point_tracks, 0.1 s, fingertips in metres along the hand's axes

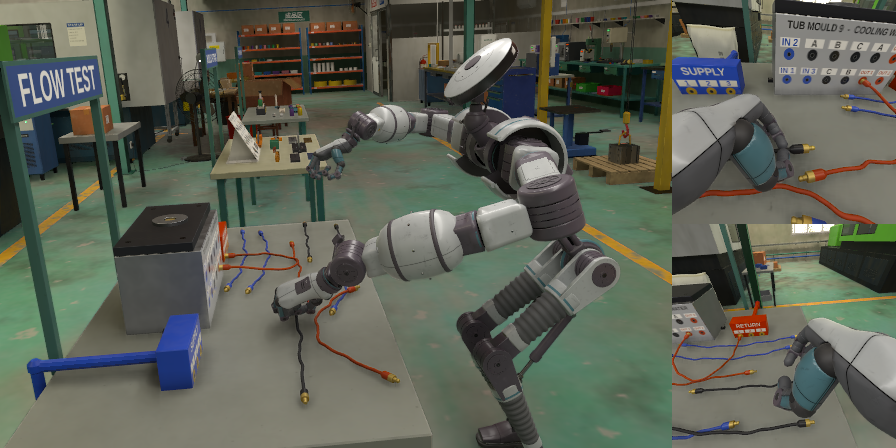R -42 -154 2227, -9 95 -28, -97 -2 25, 10, tips 24 37 133, 26 79 135, 9 54 93. L -105 227 1564, -9 64 76, 97 -12 21, 0, tips 25 -42 134, 28 -62 135, 9 -56 79. Base. Camera 667, -5 -96 -28
0: (326.5, 148.4, 2.261)
1: (327.3, 179.6, 2.223)
2: (319.2, 179.6, 2.230)
3 thumb: (0.024, 0.037, 0.133)
4 index: (0.026, 0.079, 0.135)
5 middle: (0.009, 0.054, 0.093)
10: (294.9, 287.1, 1.472)
11: (297.0, 313.6, 1.566)
12: (289.1, 314.8, 1.562)
13 thumb: (0.025, -0.042, 0.134)
14 index: (0.028, -0.062, 0.135)
15 middle: (0.009, -0.056, 0.079)
base: (0.000, 0.000, 0.000)

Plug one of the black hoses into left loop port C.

0: (326.6, 148.4, 2.261)
1: (327.4, 179.5, 2.223)
2: (319.4, 179.5, 2.231)
3 thumb: (0.024, 0.036, 0.133)
10: (294.2, 276.7, 1.465)
11: (296.3, 304.0, 1.559)
12: (288.4, 305.2, 1.554)
13 thumb: (0.026, -0.059, 0.125)
14 index: (0.031, -0.047, 0.125)
